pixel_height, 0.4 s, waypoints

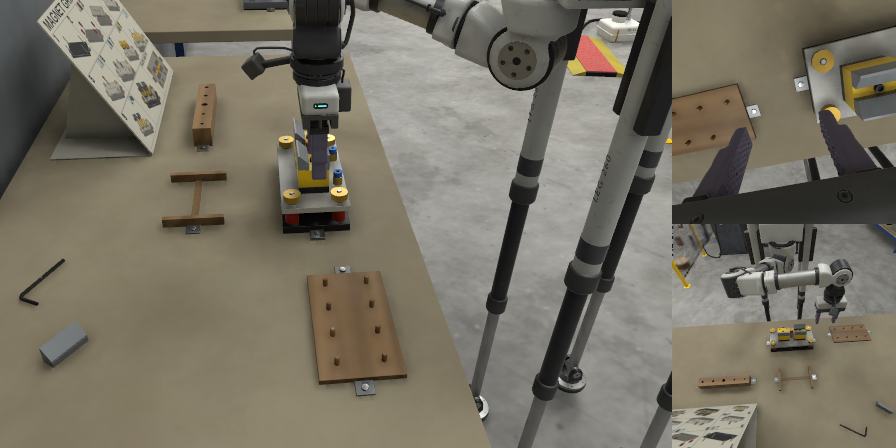R -19 446 786, 0 100 0, -11 0 99, 63. Base. Camera 608, 1 58 81, 100 -2 0

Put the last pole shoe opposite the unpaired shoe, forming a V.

R316157162500501500500 B515575499
